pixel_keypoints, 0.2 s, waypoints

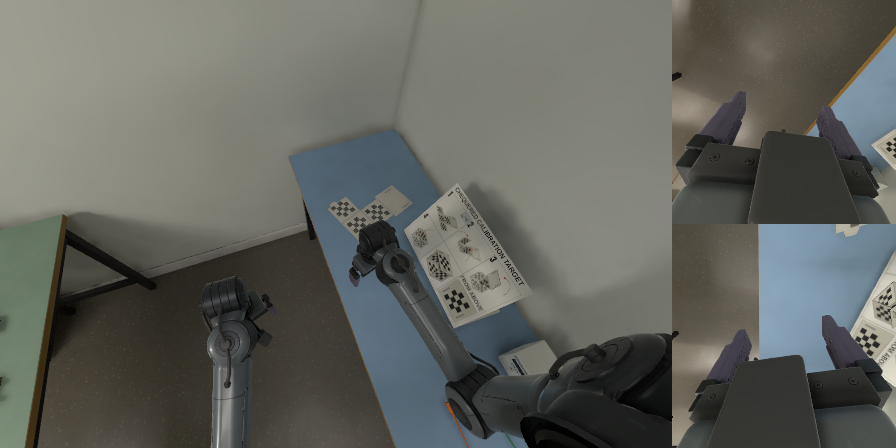R 95 139 833, 0 51 86, 80 -51 31, 94. L -208 247 712, 0 51 86, 80 -51 31, 94. Base. Camera 1054, 0 -51 -86

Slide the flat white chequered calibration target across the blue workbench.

R536538506519577512543552501
